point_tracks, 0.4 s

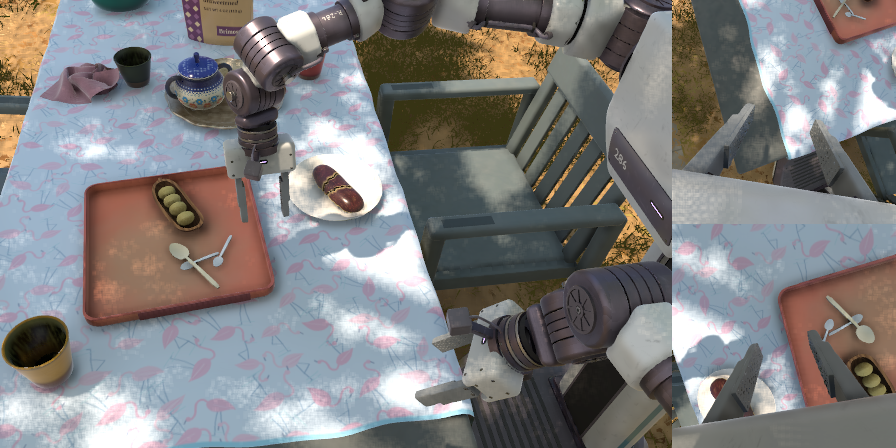R -123 -17 1040, 1 84 54, -97 15 -21, 60. L 128 193 790, -57 39 72, 36 -67 65, 74. Camera 883, 5 -68 -73
0: (258.4, 150.8, 0.975)
1: (286.6, 210.1, 1.049)
2: (240.9, 216.8, 1.032)
10: (502.4, 347.3, 0.703)
11: (441.2, 340.6, 0.821)
12: (422.7, 400.2, 0.760)

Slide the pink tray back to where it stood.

0: (256.3, 121.7, 0.939)
1: (285.8, 185.2, 1.012)
2: (238.4, 191.7, 0.996)
10: (502.3, 347.4, 0.703)
11: (441.1, 340.7, 0.821)
12: (422.6, 400.3, 0.760)
